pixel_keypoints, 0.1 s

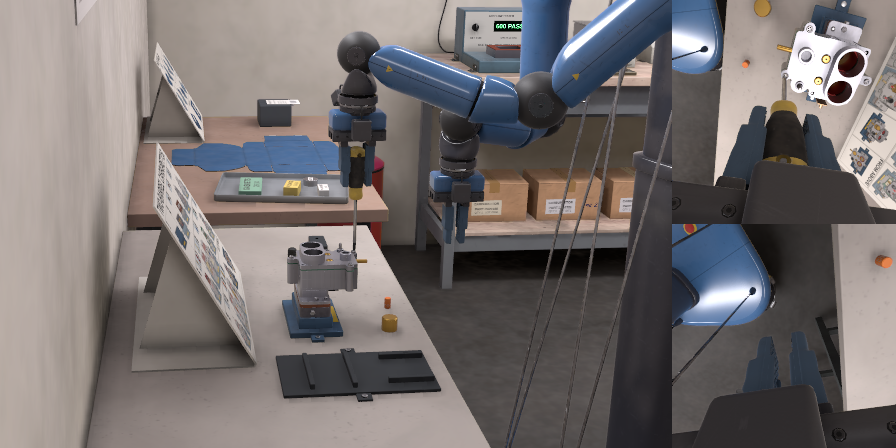R 224 22 2014, -2 95 30, -99 2 -13, 14. L 36 -81 1893, -2 96 29, -98 4 -18, 31. Base. Camera 746, 2 -95 -30

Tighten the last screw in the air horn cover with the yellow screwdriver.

R619425500 L520335500513434502525433499 B500500500
